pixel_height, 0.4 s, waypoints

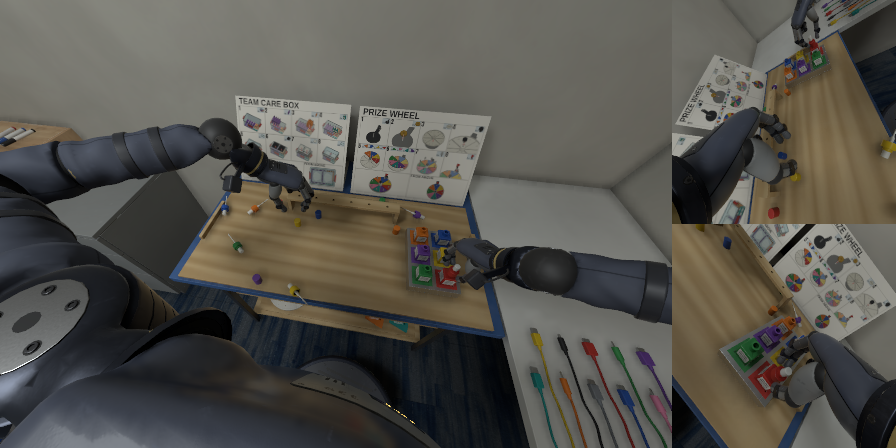R 300 518 252, 2 100 -1, -20 2 98, 30, tips 15 24 124, 24 69 125, 6 69 125, -10 41 66, -21 39 60. L -109 431 386, 0 100 0, -98 0 -20, 34, tips 15 -23 124, 24 -71 125, 6 -72 126, -10 -41 66, -21 -39 59. Base. Head 23 53. Camera 623, 0 79 61, 100 0 0

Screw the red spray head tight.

R454268104501459502501t500500500m500501500r500500500l501500500 L292206193500500500501t500499500r500500500l500500500 B500500500
